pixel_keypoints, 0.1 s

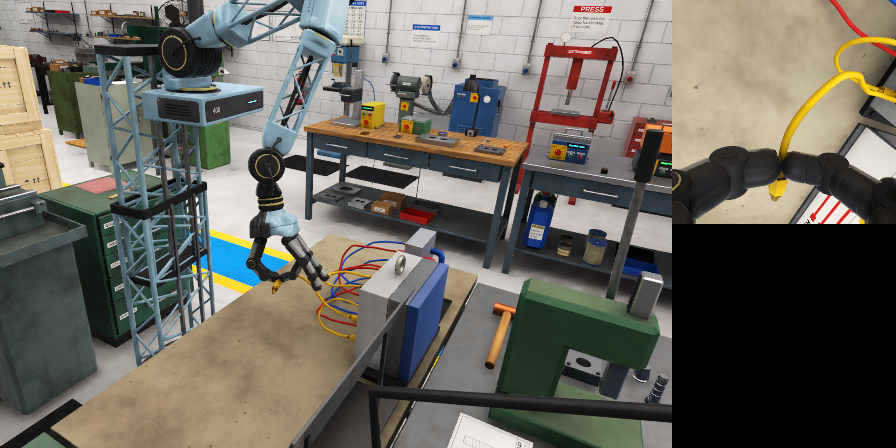R -134 136 1072, 10 98 19, 98 -6 -18, 0, tips 0 -14 158, 30 102 174, 0 8 160, -30 95 176. Base. Camera 746, 5 -92 -40

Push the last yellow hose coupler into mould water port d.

R440507497443580498454577500t500509495i500506496m500485491r500500500
